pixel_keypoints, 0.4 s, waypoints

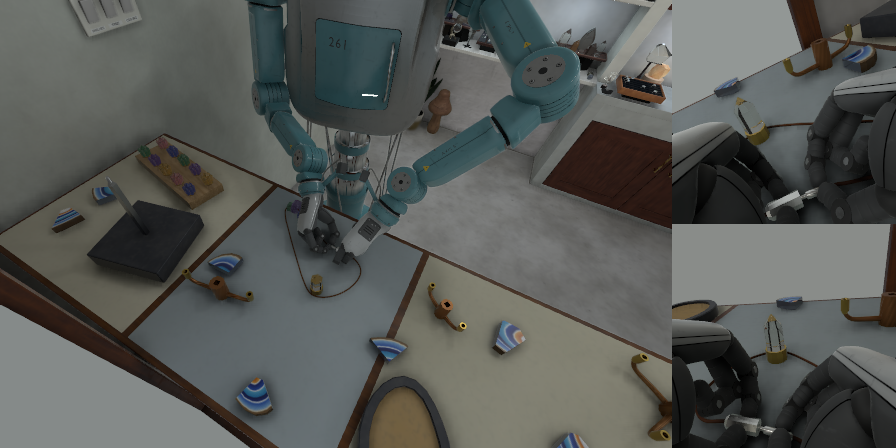R -11 60 722, 55 79 28, -60 60 -52, 0, tips 18 37 106, 19 52 108, 6 45 63. L 12 72 716, -36 48 80, 49 -63 60, 0, tips 17 -35 105, 19 -56 107, 7 -45 63. Base. Camera 1415, 6 -63 -77

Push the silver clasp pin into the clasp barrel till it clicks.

R470480499501536499496544499t503516492i504483487m500500501 L525509502504540499502546505t503484491i503516490m500500500 B500500500
